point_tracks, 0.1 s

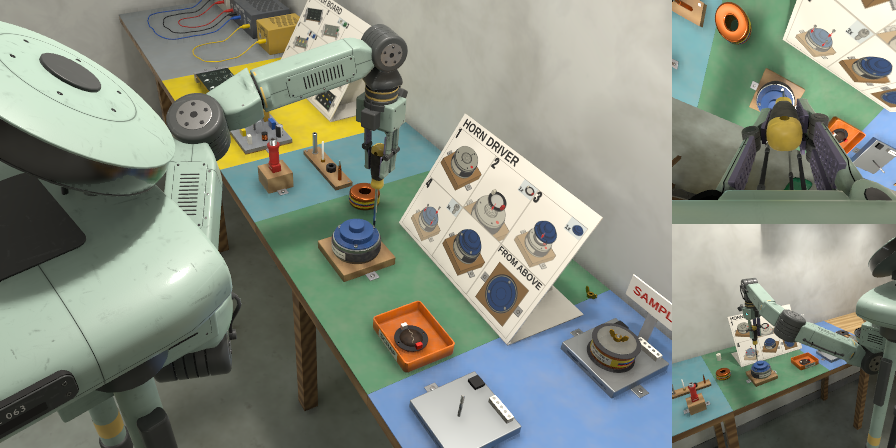R 87 -126 1269, 0 78 62, 82 36 -46, 31. Base. Camera 924, 0 -79 -62
0: (379.8, 109.3, 1.195)
1: (367.0, 158.0, 1.281)
2: (387.9, 165.7, 1.258)
base: (0.000, 0.000, 0.000)

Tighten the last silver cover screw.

0: (379.3, 109.2, 1.196)
1: (371.9, 161.3, 1.271)
2: (381.8, 161.8, 1.269)
